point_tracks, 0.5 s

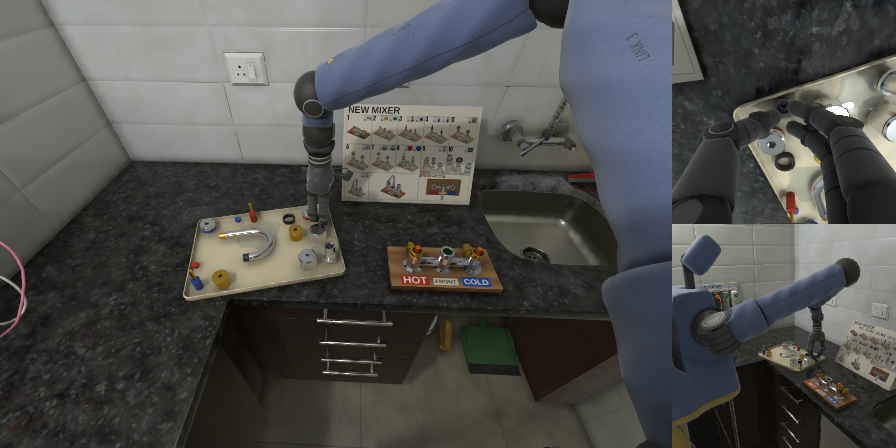R -41 -32 859, 0 72 69, -18 68 -71, 7, tips 0 -16 177, 15 14 178, -15 14 178. Base. Head -6 44. Camera 619, 0 -72 -70
0: (319.8, 179.2, 0.776)
1: (322.1, 209.4, 0.869)
2: (320.2, 215.4, 0.850)
3: (0.000, -0.016, 0.177)
4: (0.015, 0.014, 0.178)
5: (-0.015, 0.014, 0.178)
base: (0.000, 0.000, 0.000)
head: (-0.102, 0.766)

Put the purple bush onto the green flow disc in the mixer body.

0: (320.1, 181.7, 0.781)
1: (322.2, 212.1, 0.872)
2: (320.7, 216.8, 0.857)
3: (0.000, -0.011, 0.177)
4: (0.015, 0.010, 0.178)
5: (-0.015, 0.009, 0.178)
head: (-0.100, 0.766)
